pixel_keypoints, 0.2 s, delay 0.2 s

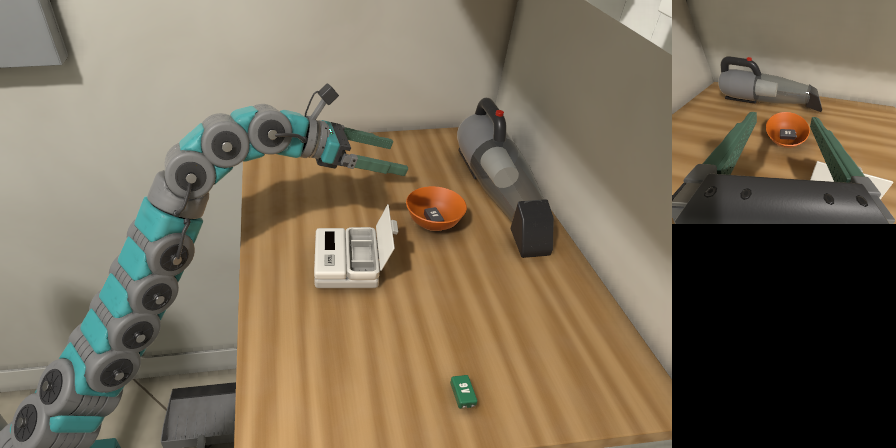R 101 -122 933, 92 14 37, 20 62 -75, 80. Camera 1570, 0 -77 -64

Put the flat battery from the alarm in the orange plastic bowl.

done
